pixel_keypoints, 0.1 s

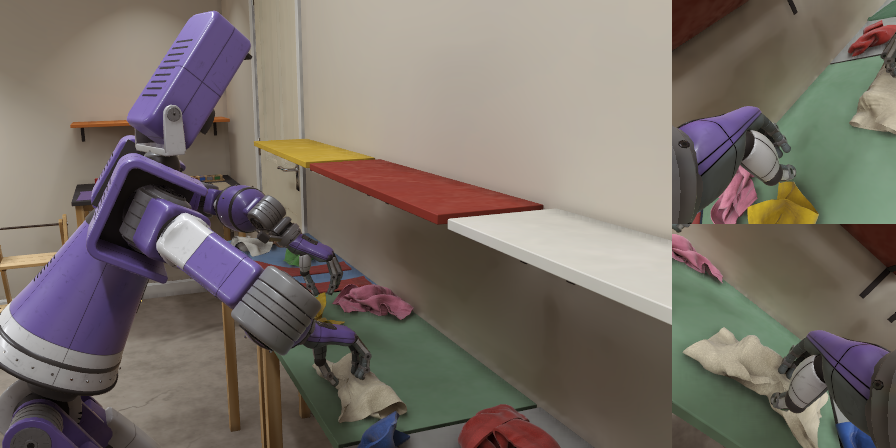R 17 292 1272, 26 92 29, 88 -35 31, 31, tips 15 24 124, 21 69 125, 4 70 125, -13 70 121. L -31 155 1552, 16 97 20, -98 13 14, 20, tips 15 -29 125, 21 -64 125, 4 -64 125, -13 -65 122. Base. Camera 605, -2 -98 -22

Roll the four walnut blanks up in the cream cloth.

R492643501498729502516717499t500505500i500491500m500495500r500495500 L478523500477597500496594500t500500499i500500500m500500500r500500500 B500500500
